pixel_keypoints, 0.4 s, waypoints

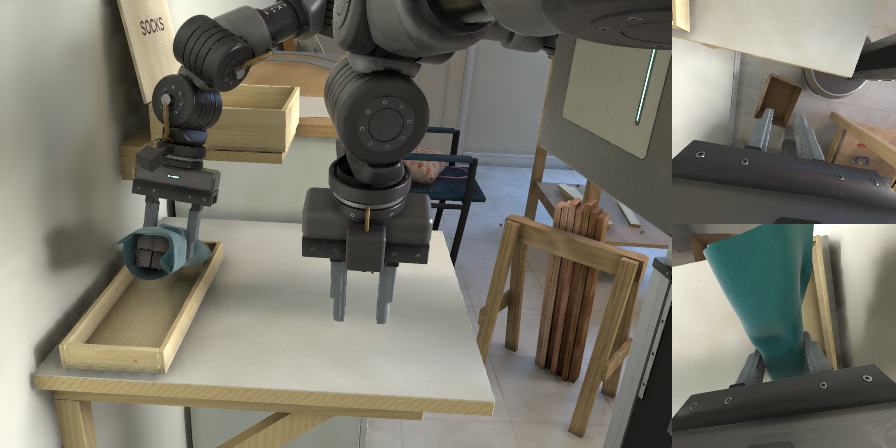R -243 34 850, -18 97 17, -98 -17 -3, 46. L 25 82 575, -3 84 54, 100 6 -4, 31. Base. Camera 481, 4 -92 -39

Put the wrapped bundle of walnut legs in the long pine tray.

R343425506354551506312539506 L531466500 B500500500
